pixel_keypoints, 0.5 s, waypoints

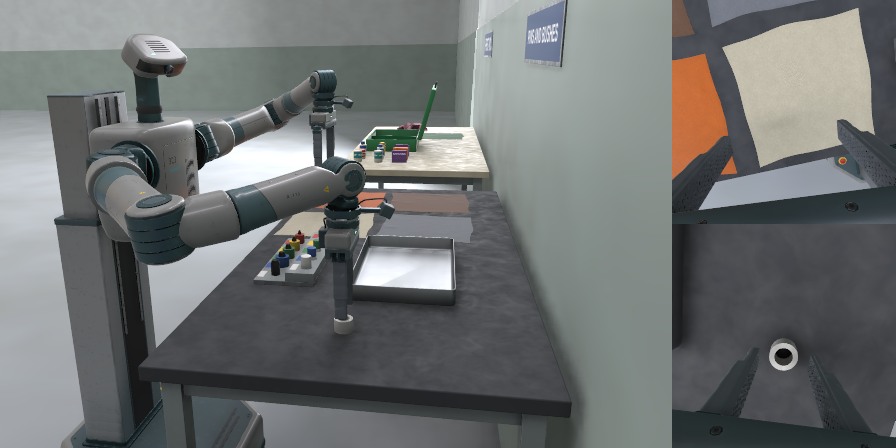R 16 161 1179, 2 96 28, -17 28 -95, 60. L -37 -197 1933, 1 96 28, -26 27 -93, 128. Base. Camera 534, -1 -96 -28

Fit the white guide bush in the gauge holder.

R506560510510632510504657510 L487353500481415500494403500 B500500500
